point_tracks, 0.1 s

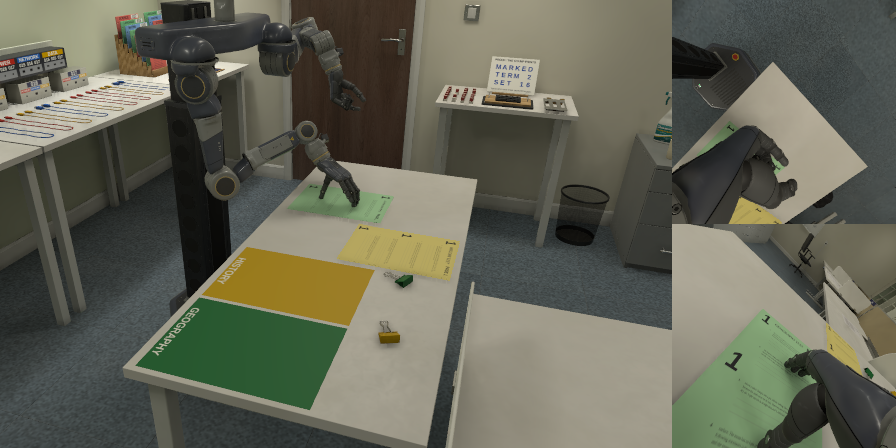R 9 -82 1746, -4 92 40, 94 17 -30, 96, tips 15 -13 123, 21 106 124, 4 107 125, -12 107 122, -28 104 102. L 81 -415 1862, 82 56 -9, 43 -72 -55, 10, tips 15 -29 125, 15 -64 125, 7 -44 75, -10 -40 66, -21 -39 59. Base. Camera 1490, 3 -89 -45
0: (339.1, 162.0, 1.699)
1: (321.0, 195.0, 1.764)
2: (354.7, 200.4, 1.729)
3: (0.015, -0.013, 0.123)
4: (0.021, 0.106, 0.124)
5: (0.004, 0.107, 0.125)
6: (-0.012, 0.107, 0.122)
7: (-0.028, 0.104, 0.102)
10: (329.8, 84.1, 1.873)
11: (360.4, 99.0, 1.854)
12: (356.5, 106.4, 1.870)
13: (0.015, -0.029, 0.125)
14: (0.015, -0.064, 0.125)
15: (0.007, -0.044, 0.075)
16: (-0.010, -0.040, 0.066)
17: (-0.021, -0.039, 0.059)
base: (0.000, 0.000, 0.000)

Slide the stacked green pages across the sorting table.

0: (327.9, 161.8, 1.708)
1: (309.9, 194.6, 1.772)
2: (343.3, 200.1, 1.738)
3: (0.015, -0.012, 0.123)
4: (0.022, 0.106, 0.124)
5: (0.003, 0.105, 0.126)
10: (329.9, 84.1, 1.873)
11: (360.5, 99.1, 1.854)
12: (356.5, 106.4, 1.870)
13: (0.015, -0.028, 0.125)
